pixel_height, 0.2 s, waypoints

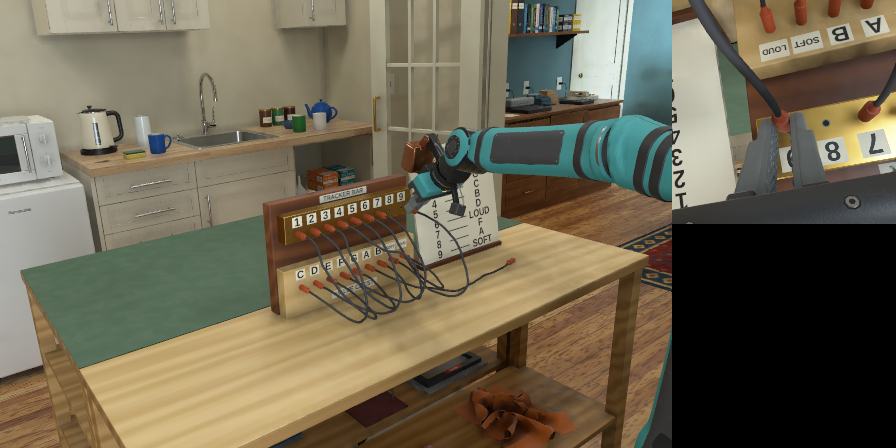R 162 372 1293, -44 67 60, -81 0 -59, 12. Base. Camera 568, -1 30 95, 100 4 0

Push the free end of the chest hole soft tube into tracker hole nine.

R410205195500501500488 B500499500
